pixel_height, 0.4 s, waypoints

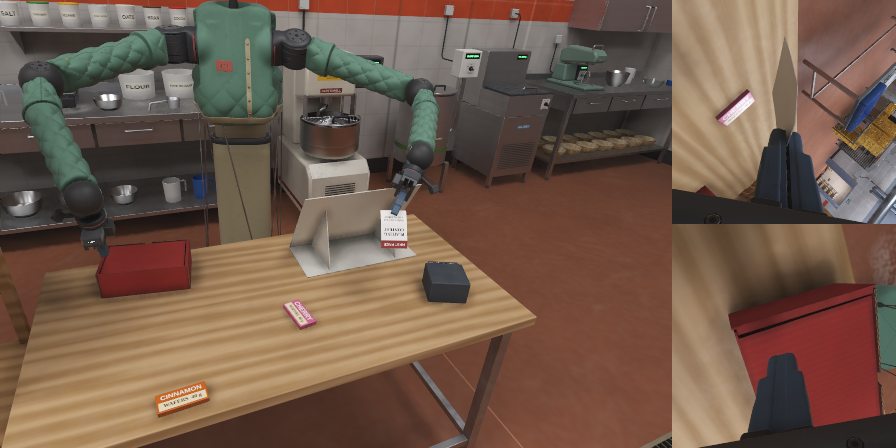R -617 697 1036, -9 95 30, -25 -31 92, 0. L 207 573 1134, -39 58 -71, 3 -77 -64, 0. Base. Camera 841, 3 48 88, 100 -6 0

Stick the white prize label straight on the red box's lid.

R103251144500500500500 L349197318500497501499 B500500500
